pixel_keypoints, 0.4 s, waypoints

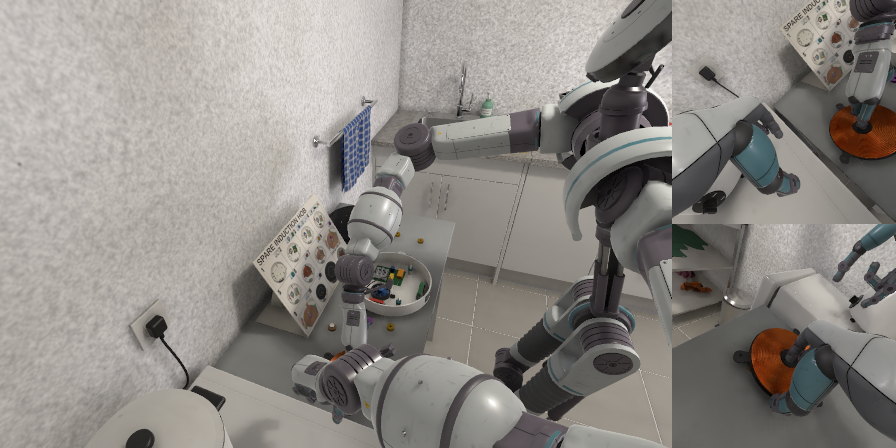R 61 376 1031, 4 83 56, -17 56 -81, 41, tips 21 17 153, 21 103 155, 9 54 86. L -35 379 778, 4 83 56, 77 33 -54, 50, tips 21 -10 153, 21 -106 155, 8 -54 93. Base. Camera 1702, -4 -83 -56

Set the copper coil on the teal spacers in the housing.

R520653498522685493519707504t502529494i504469495m500500493 L479712501496778498470747503t500500500i500500500m500500499 B499500500
